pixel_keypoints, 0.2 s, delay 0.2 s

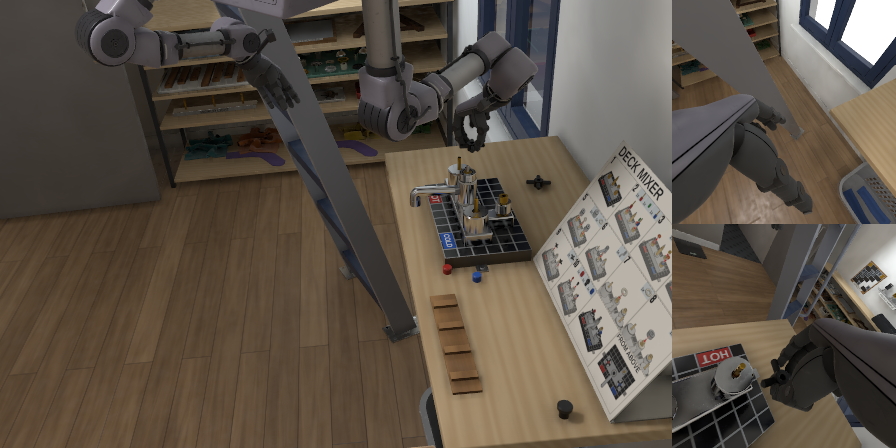R 313 -187 1529, 11 82 56, -60 -39 69, 24, tips 15 29 124, 22 67 125, 5 67 125, -12 43 56, -28 40 51. L -117 -299 1631, 50 85 17, -13 26 -96, 96, tips 15 12 123, 26 -105 124, 5 -106 125, -16 -106 122, -40 -102 103. Base. Camera 867, -10 -83 -56

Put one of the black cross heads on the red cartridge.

R620312475625388480615383472t502518494i499490498m500491497r500499500l500500500 L427254500447322500456316500 B500500500
